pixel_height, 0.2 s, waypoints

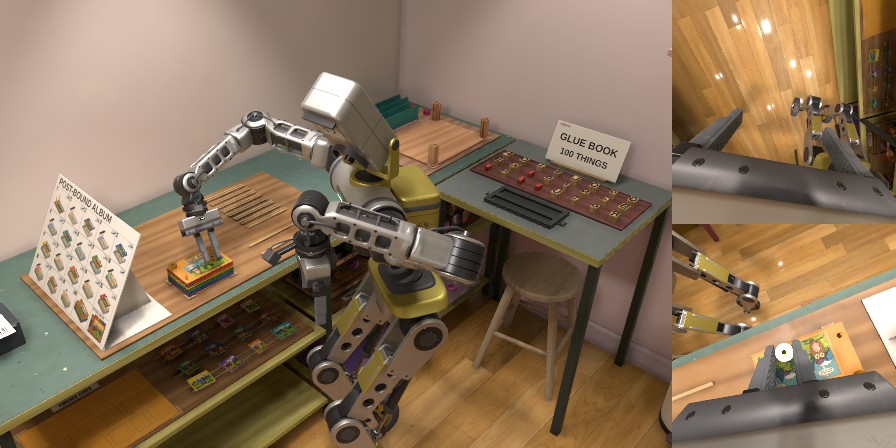R -361 1085 1552, 29 87 -41, -82 1 -57, 23. L -54 856 1065, 0 100 0, -25 0 97, 110. Base. Camera 1185, -1 54 84, 100 1 0

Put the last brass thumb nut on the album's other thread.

R194260103500500501495 L313299329500500500500 B500500500
